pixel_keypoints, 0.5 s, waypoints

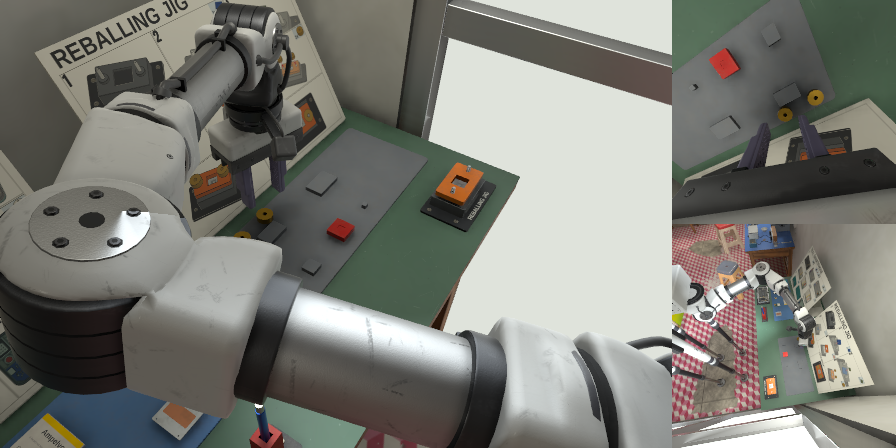R -101 -47 710, -2 68 73, -74 48 -47, 40. Base. Camera 546, 3 -69 -72

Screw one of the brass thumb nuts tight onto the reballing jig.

R421386552444469545411497546
